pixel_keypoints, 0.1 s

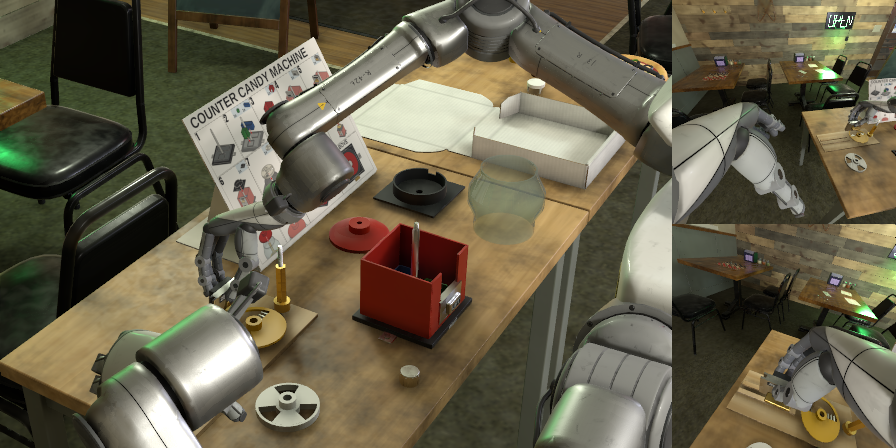R -164 93 1525, -20 95 23, -85 -28 44, 15, tips 16 34 134, 25 65 135, 6 66 135, -11 65 131. L -151 161 1049, 22 44 87, 91 22 -34, 104, tips 9 10 133, 25 -112 135, 6 -113 135, -11 -113 131. Base. Camera 1092, 0 -84 -54

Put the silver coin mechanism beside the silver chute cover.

R432449507423572508411565504t502526490i498485495m500493497r500496498 L300681500402767500294717500t500500500m500500500 B500500500
